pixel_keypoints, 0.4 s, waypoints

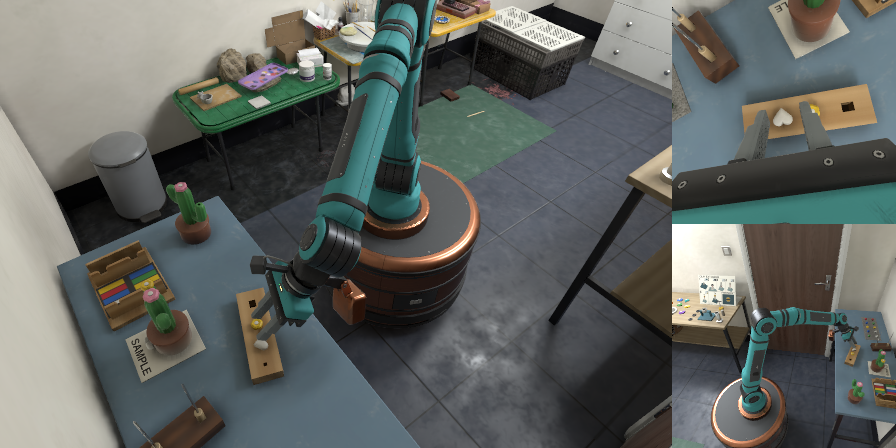R -141 189 853, -59 67 45, -32 -70 63, 37. Base. Camera 836, 0 -69 -72

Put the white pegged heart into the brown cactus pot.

R458615528429690530424652530 B500500500
